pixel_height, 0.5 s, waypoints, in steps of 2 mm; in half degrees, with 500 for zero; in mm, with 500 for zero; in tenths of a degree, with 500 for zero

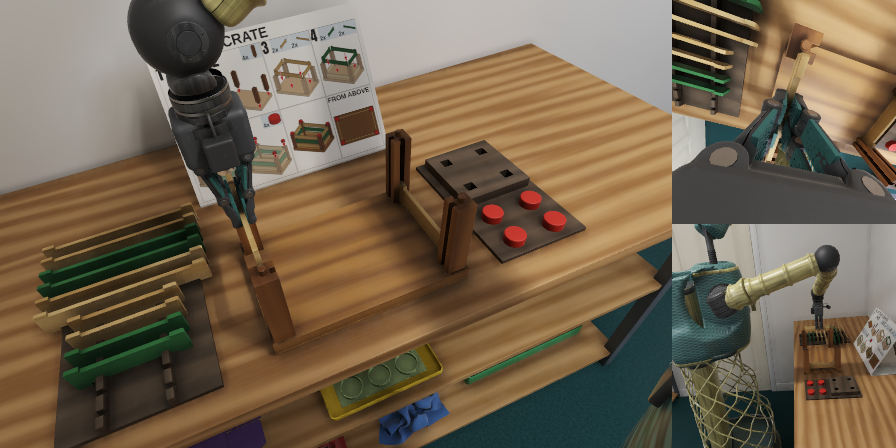R -165 375 419, 0 100 0, 93 0 38, 6. Base. Camera 1361, -6 71 70, 100 9 0

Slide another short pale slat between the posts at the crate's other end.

R249238460500500500494 B500500500
